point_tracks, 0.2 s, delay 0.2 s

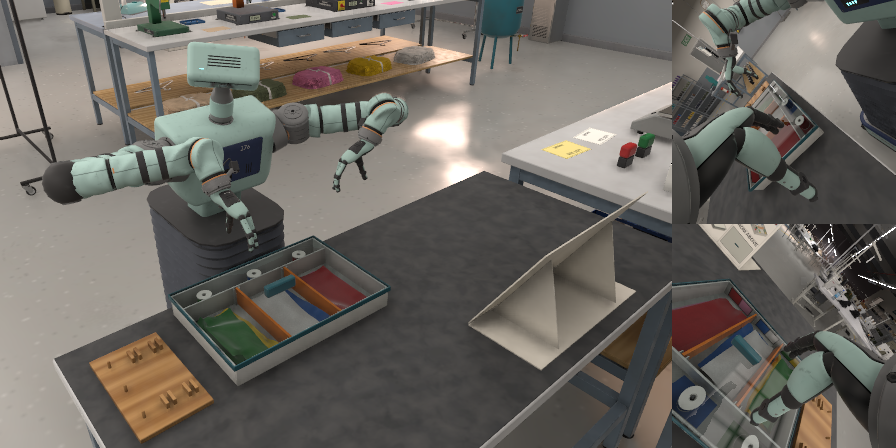R -215 31 1286, 2 87 50, 68 35 -64, 81, tips 13 -11 103, 18 89 104, 3 89 106. L 39 -112 1508, 0 87 49, 78 -31 54, 81, tips 13 10 103, 18 -89 104, 3 -89 105. Base. Camera 856, 0 -87 -50
0: (234.2, 189.1, 1.226)
1: (227.7, 228.6, 1.318)
2: (253.1, 244.9, 1.254)
3: (0.013, -0.011, 0.103)
4: (0.018, 0.089, 0.104)
5: (0.003, 0.089, 0.106)
10: (350.0, 138.1, 1.449)
11: (363.8, 175.6, 1.536)
12: (334.9, 186.0, 1.481)
13: (0.013, 0.010, 0.103)
14: (0.018, -0.089, 0.104)
15: (0.003, -0.089, 0.105)
base: (0.000, 0.000, 0.000)

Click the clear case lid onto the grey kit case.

0: (224.4, 179.5, 1.224)
1: (217.0, 220.0, 1.314)
2: (243.1, 235.8, 1.252)
3: (0.013, -0.010, 0.104)
10: (349.8, 135.0, 1.451)
11: (363.5, 172.6, 1.538)
12: (334.6, 182.9, 1.483)
13: (0.012, 0.011, 0.104)
14: (0.018, -0.090, 0.104)
15: (0.003, -0.090, 0.105)
